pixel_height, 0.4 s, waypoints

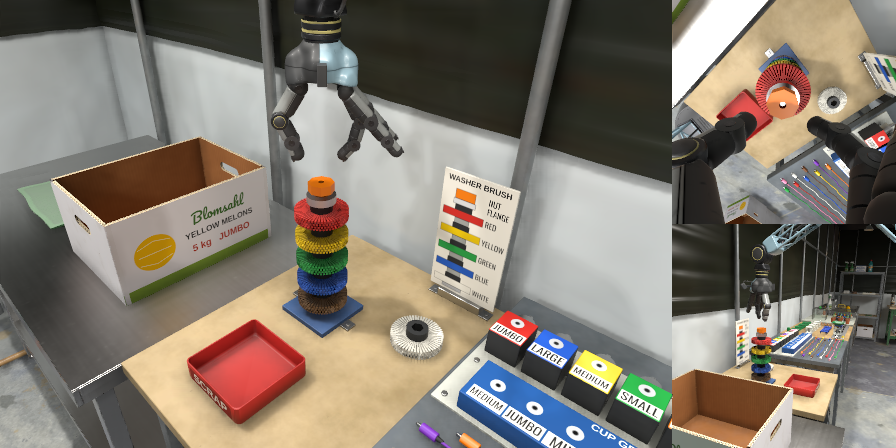R -22 307 762, -1 100 0, 100 1 3, 55, tips 0 -42 175, 30 122 160, 0 36 177, -30 122 160. Camera 664, 0 51 86, 100 0 0

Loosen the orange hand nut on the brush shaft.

R321152349500585499504t500500500i500503497m500504500r500503497
